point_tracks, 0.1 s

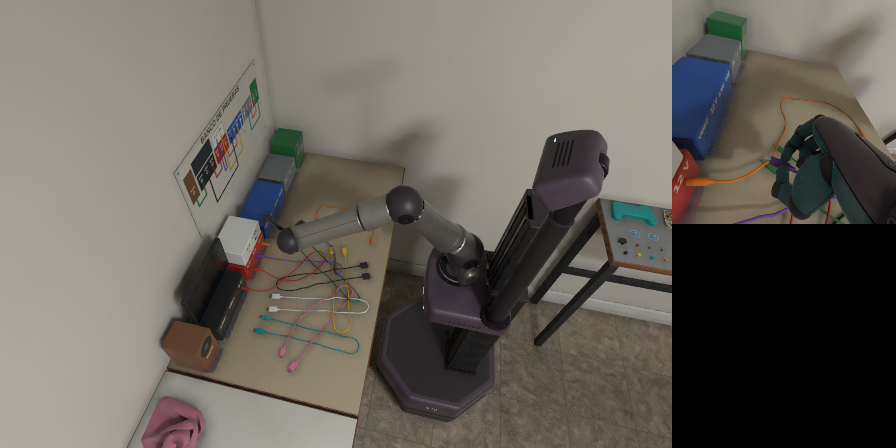R -148 52 1409, -31 42 85, 55 -65 52, 0, tips 18 34 106, 19 55 108, 7 44 64, -10 42 57, -21 42 52. Base. Camera 1220, 0 -63 -78
0: (300.8, 223.5, 1.306)
1: (290.9, 239.8, 1.404)
2: (294.4, 236.0, 1.414)
3: (0.018, 0.034, 0.106)
4: (0.019, 0.055, 0.108)
5: (0.007, 0.044, 0.064)
6: (-0.010, 0.042, 0.057)
7: (-0.021, 0.042, 0.052)
base: (0.000, 0.000, 0.000)

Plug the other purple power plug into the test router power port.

0: (289.4, 235.0, 1.271)
1: (278.9, 253.3, 1.362)
2: (281.6, 248.7, 1.374)
3: (0.018, 0.038, 0.105)
4: (0.020, 0.051, 0.106)
5: (0.007, 0.045, 0.064)
6: (-0.010, 0.043, 0.057)
